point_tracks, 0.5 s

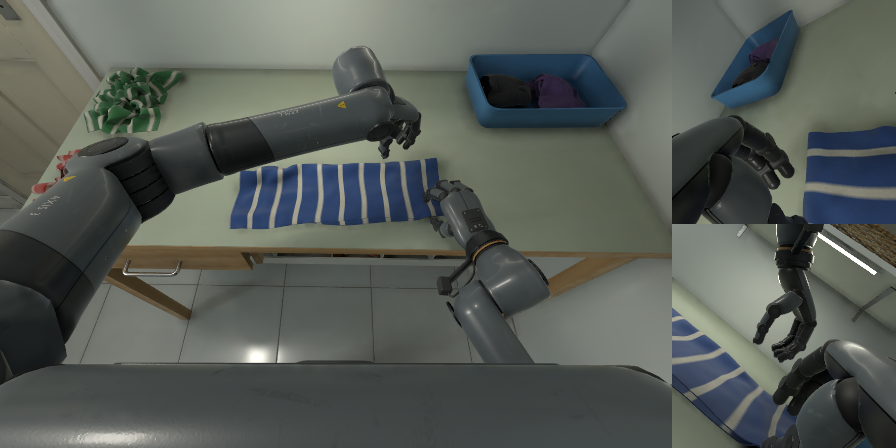R 199 -28 620, -13 -9 99, -18 -98 -11, 31, tips 16 23 124, 26 71 125, 6 70 125, -15 71 121. L 127 -167 659, -1 50 87, -80 52 -31, 37, tips 17 -20 124, 26 -74 125, 6 -74 125, -15 -74 121. Base. Head 0 60. Camera 1371, 0 -50 -87
0: (465.3, 212.1, 0.501)
1: (434.6, 221.3, 0.623)
2: (430.9, 196.6, 0.617)
3: (0.016, 0.023, 0.124)
4: (0.026, 0.071, 0.125)
5: (0.006, 0.070, 0.125)
6: (-0.015, 0.071, 0.121)
10: (405.4, 98.4, 0.555)
11: (384.1, 151.7, 0.650)
12: (403.5, 140.0, 0.667)
13: (0.017, -0.020, 0.124)
14: (0.026, -0.074, 0.125)
15: (0.006, -0.074, 0.125)
16: (-0.015, -0.074, 0.121)
base: (0.000, 0.000, 0.000)
head: (0.002, 1.051)

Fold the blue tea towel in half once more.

0: (462.7, 215.4, 0.510)
1: (432.9, 223.9, 0.631)
2: (429.2, 199.7, 0.626)
3: (0.017, 0.023, 0.124)
4: (0.025, 0.071, 0.125)
5: (0.006, 0.070, 0.124)
6: (-0.014, 0.071, 0.121)
10: (405.3, 98.3, 0.555)
11: (384.1, 151.7, 0.650)
12: (403.6, 139.9, 0.668)
